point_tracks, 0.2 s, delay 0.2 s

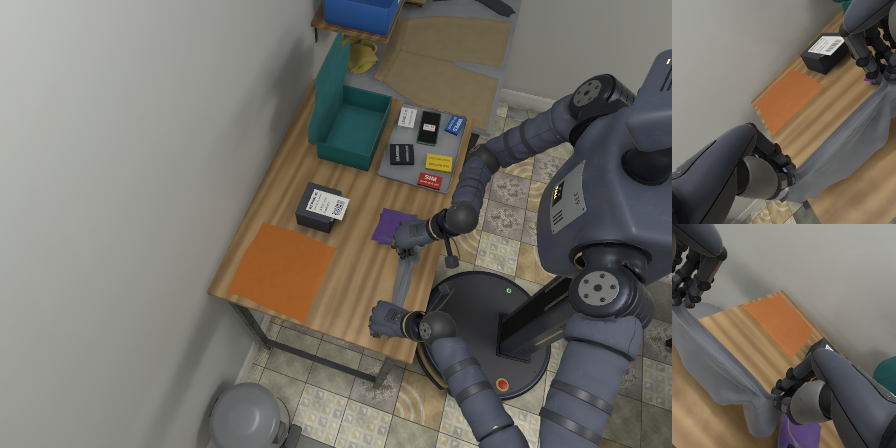R 185 80 1165, 1 46 89, -99 -9 6, 0, tips 14 40 124, 23 50 126, 5 50 126, -13 47 122, -27 49 109. L 126 244 1080, 1 46 89, 86 44 -24, 0, tips 15 -39 125, 22 -52 126, 5 -47 124, -12 -47 122, -28 -49 110. Base. Camera 1217, -1 -46 -89
0: (410.5, 233.1, 1.058)
1: (407.9, 253.3, 1.164)
2: (400.4, 252.6, 1.165)
3: (0.014, 0.040, 0.124)
4: (0.023, 0.050, 0.126)
5: (0.005, 0.050, 0.126)
6: (-0.013, 0.047, 0.122)
7: (-0.027, 0.049, 0.109)
10: (390.4, 307.3, 0.974)
11: (389.2, 323.1, 1.078)
12: (382.0, 319.1, 1.083)
13: (0.015, -0.039, 0.125)
14: (0.022, -0.052, 0.126)
15: (0.005, -0.047, 0.124)
16: (-0.012, -0.047, 0.122)
17: (-0.028, -0.049, 0.110)
base: (0.000, 0.000, 0.000)

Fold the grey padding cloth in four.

0: (410.4, 232.8, 1.059)
1: (408.0, 252.8, 1.165)
2: (400.5, 252.1, 1.167)
3: (0.019, 0.073, 0.107)
4: (0.018, 0.030, 0.116)
5: (0.005, 0.040, 0.120)
10: (390.0, 307.9, 0.974)
11: (388.9, 323.9, 1.077)
12: (381.7, 319.8, 1.082)
13: (0.019, -0.075, 0.107)
14: (0.019, -0.030, 0.115)
15: (0.005, -0.039, 0.120)
16: (-0.012, -0.048, 0.122)
17: (-0.027, -0.050, 0.110)
